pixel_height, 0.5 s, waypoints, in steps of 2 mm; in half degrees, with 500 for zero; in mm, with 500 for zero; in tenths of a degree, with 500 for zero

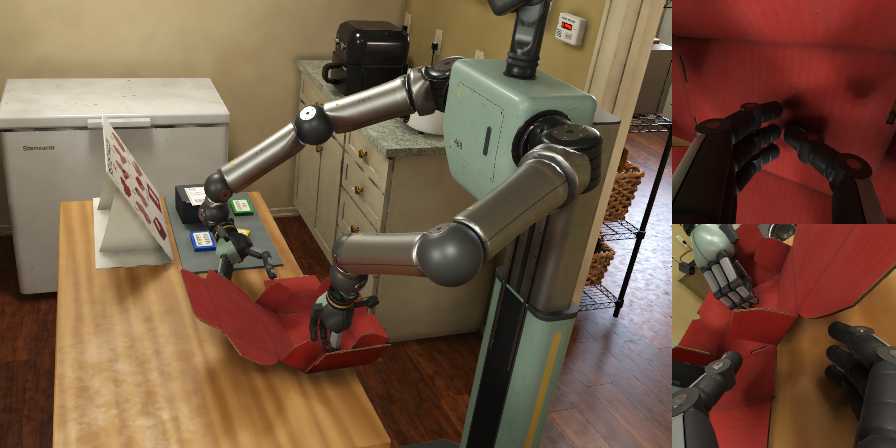R -121 906 1458, 51 38 -77, -83 44 -34, 79, tips 0 -49 145, 23 48 147, 0 48 147, -23 47 147. L 58 939 1304, -13 93 35, 30 37 -88, 2, tips 0 9 143, 23 -10 147, 0 -10 146, -23 -10 146. Base. Camera 1821, 4 45 89, 100 -9 0

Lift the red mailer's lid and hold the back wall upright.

R270280469490487517501t500500500i500500500m500501500r500500500 L325342435500500499525t500526508i500500500m500500500r500500501 B500500500
